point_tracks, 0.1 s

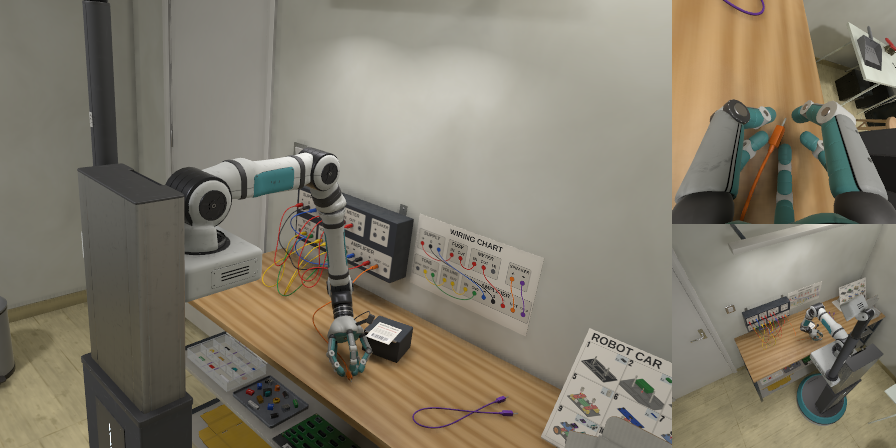R 39 408 1529, 11 87 -48, -99 15 4, 42, tips 0 -29 147, 27 -9 146, 17 24 147, -16 24 146, -27 -10 146. Base. Camera 1688, 9 -94 -34
0: (344.0, 327.1, 1.587)
1: (359.8, 366.6, 1.528)
2: (338.1, 369.6, 1.530)
3: (0.000, -0.029, 0.147)
4: (0.027, -0.009, 0.146)
5: (0.017, 0.024, 0.147)
6: (-0.016, 0.024, 0.146)
7: (-0.027, -0.010, 0.146)
base: (0.000, 0.000, 0.000)

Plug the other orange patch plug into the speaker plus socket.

0: (343.9, 328.5, 1.587)
1: (359.9, 368.1, 1.528)
2: (337.9, 371.1, 1.530)
5: (0.017, 0.023, 0.147)
6: (-0.017, 0.024, 0.146)
7: (-0.028, -0.009, 0.146)
